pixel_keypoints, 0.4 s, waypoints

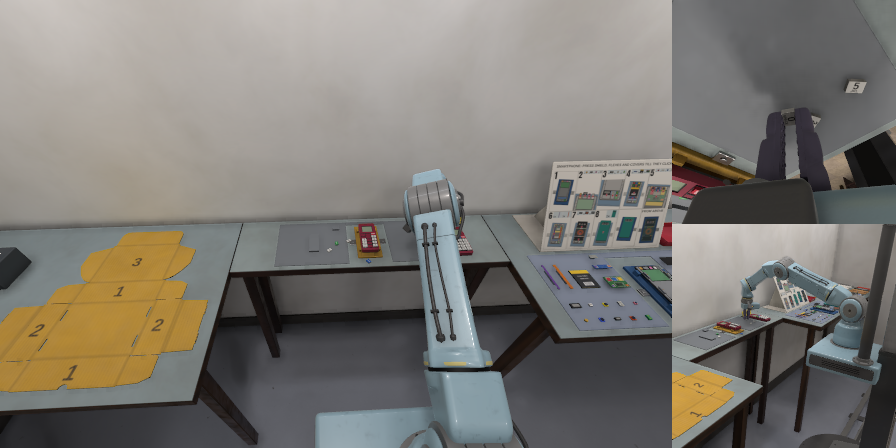R 290 30 995, -1 73 68, 85 36 -38, 9. Camera 1536, 0 -73 -68

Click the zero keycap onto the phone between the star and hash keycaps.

R577467464567508461572508473
